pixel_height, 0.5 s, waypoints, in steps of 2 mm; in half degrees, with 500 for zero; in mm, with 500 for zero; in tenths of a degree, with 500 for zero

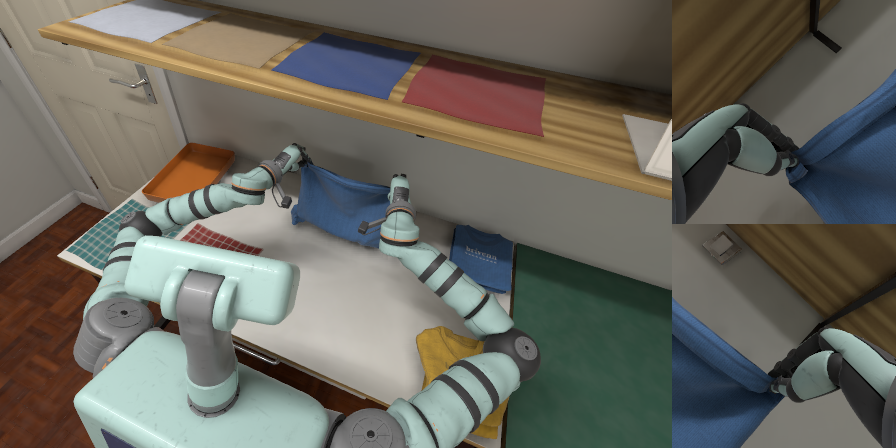R 179 563 650, 14 61 78, 11 -79 60, 0, tips 9 33 104, 18 40 105, 3 43 106. L -52 564 744, 44 62 65, -35 79 -51, 0, tips 11 -34 104, 18 -42 106, 4 -39 105. Base. Camera 1641, 4 74 67, 100 -5 0

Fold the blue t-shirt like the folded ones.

R405156565523500496500t509538476i496474483m501485490 L314131565520500487500t508462475i496528483m501513492 B500500500
